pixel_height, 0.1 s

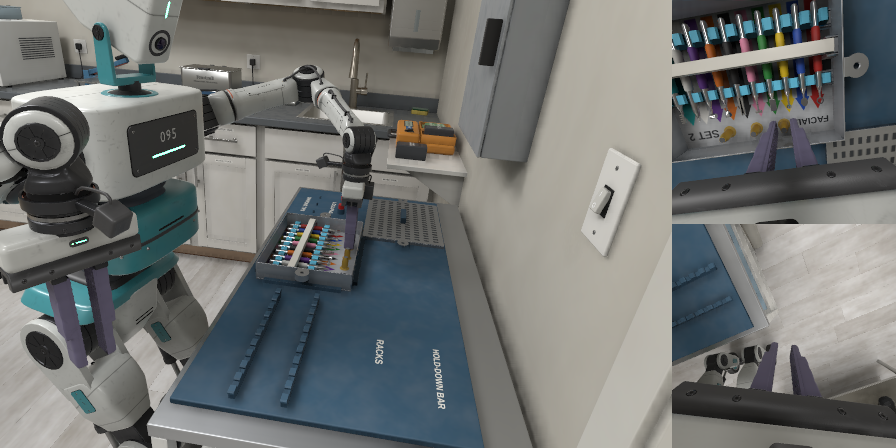R -266 374 411, 0 100 0, -63 0 -78, 22. L 71 497 978, 0 100 0, 14 0 99, 22. Base. Camera 533, 3 42 91, 100 -7 0

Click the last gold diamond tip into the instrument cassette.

R091347159 L349240037500500500478 B500500500
